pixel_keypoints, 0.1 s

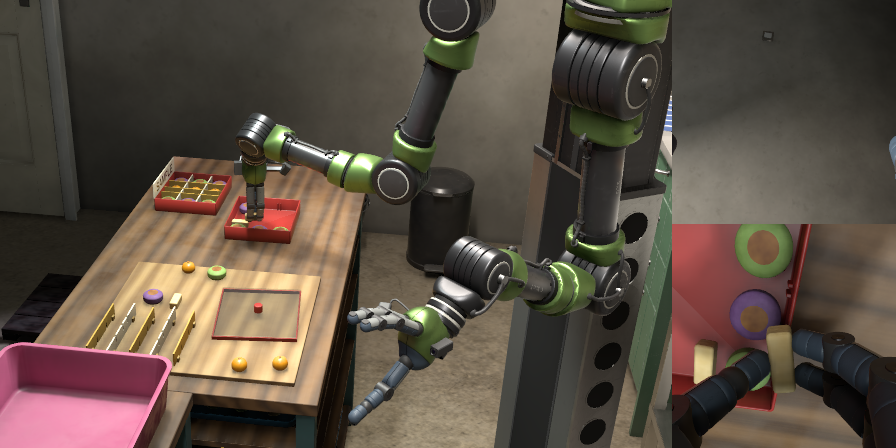R -195 -27 2154, -4 90 44, 17 44 -88, 12, tips 0 -16 146, 12 13 147, -12 13 147. L 33 187 1168, -74 28 -61, -4 89 45, 126, tips 0 75 145, 12 -74 147, -12 -74 147. Base. Camera 1023, 3 -89 -45

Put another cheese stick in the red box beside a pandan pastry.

R439402523438468520438472525t500503499i500497499m500497499 L587665500i500500500m500500500 B500500500
